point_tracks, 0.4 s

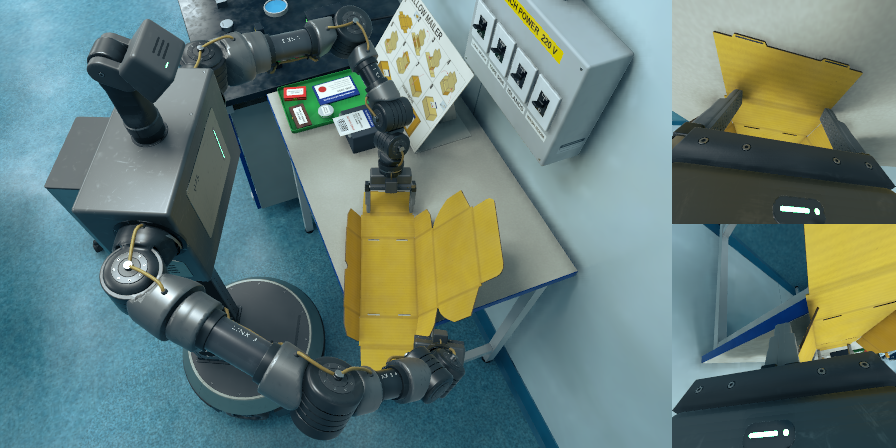R 243 271 1232, 15 -15 98, -99 -11 13, 0. L 153 -46 1448, 4 80 60, 100 0 -6, 109. Base. Camera 2121, -5 -51 -86
0: (437.8, 354.6, 1.115)
1: (439.4, 335.1, 1.231)
2: (431.1, 334.0, 1.234)
10: (389.8, 170.3, 1.376)
11: (411.6, 206.6, 1.444)
12: (366.0, 206.8, 1.452)
base: (0.000, 0.000, 0.000)

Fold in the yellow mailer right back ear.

0: (410.2, 341.2, 1.114)
1: (418.5, 324.2, 1.227)
2: (410.4, 322.0, 1.231)
10: (389.6, 173.1, 1.386)
11: (411.4, 208.8, 1.454)
12: (366.0, 209.1, 1.462)
base: (0.000, 0.000, 0.001)
